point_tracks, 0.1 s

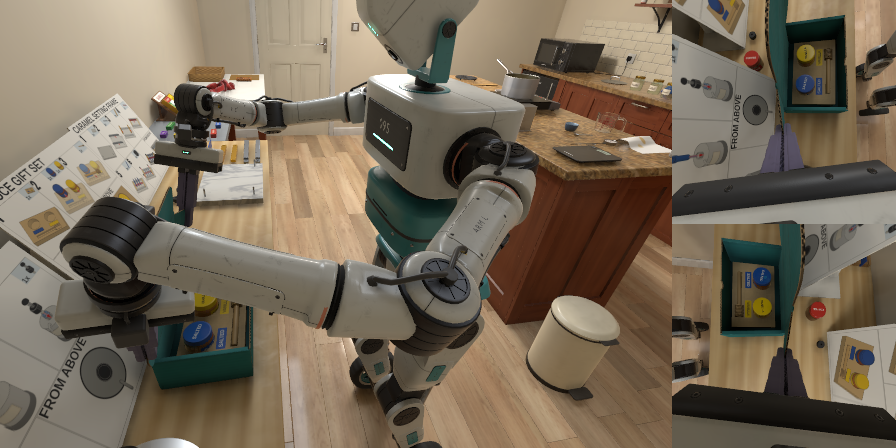R -336 -8 793, -16 96 22, -98 -14 -11, 2. L -269 178 505, -27 63 72, 92 -5 39, 2. Base. Camera 1450, 4 -84 -54
0: (188.3, 165.9, 0.767)
1: (189.5, 220.2, 0.794)
2: (179.4, 218.8, 0.792)
10: (134.0, 309.9, 0.418)
11: (154.1, 347.1, 0.509)
12: (136.3, 350.0, 0.500)
base: (0.000, 0.000, 0.000)

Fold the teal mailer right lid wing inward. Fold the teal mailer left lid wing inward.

0: (189.0, 166.0, 0.767)
1: (189.6, 220.3, 0.794)
2: (180.2, 219.0, 0.792)
10: (136.4, 309.2, 0.419)
11: (154.6, 346.8, 0.510)
12: (138.7, 349.6, 0.501)
